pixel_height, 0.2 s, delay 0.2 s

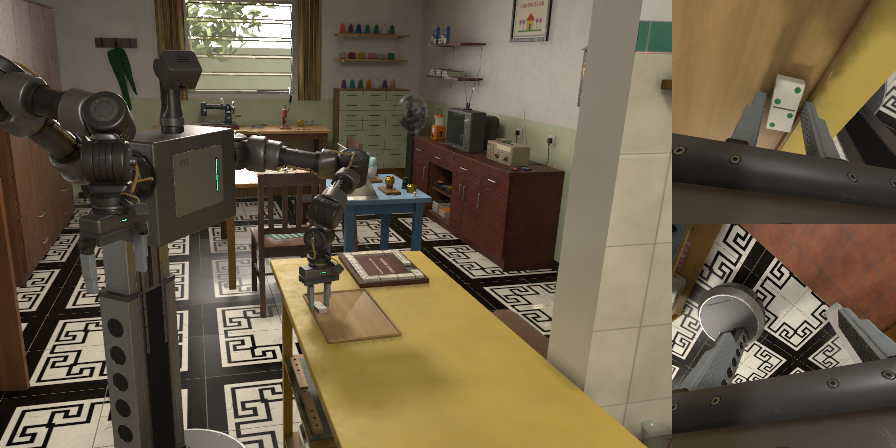R -388 390 996, 0 100 0, -41 0 -91, 110. L -38 710 1614, 0 100 0, -89 0 -46, 38. Base. Camera 734, 0 28 96, 100 -2 0

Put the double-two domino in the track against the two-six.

R117274344 L318303024499500500462
